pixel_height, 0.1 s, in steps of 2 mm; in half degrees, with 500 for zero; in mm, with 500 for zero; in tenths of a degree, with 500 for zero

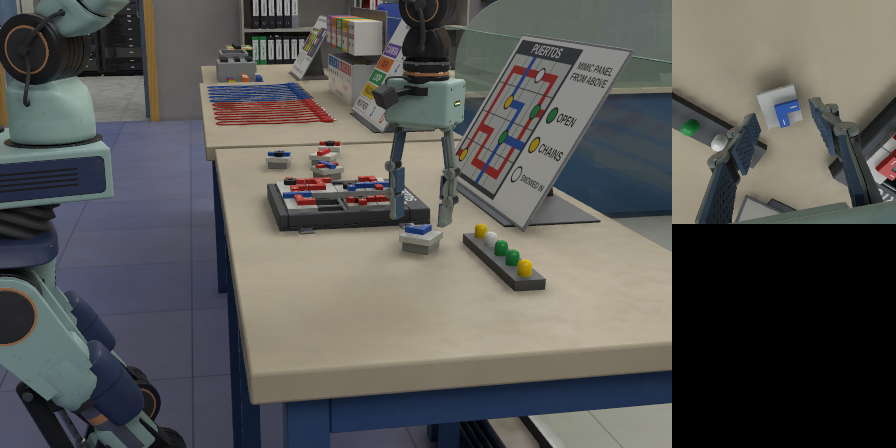R 120 306 1163, -1 100 1, -86 -1 52, 62. Base. Camera 1217, 0 27 96, 100 0 0

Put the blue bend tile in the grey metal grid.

R421211453499499499500
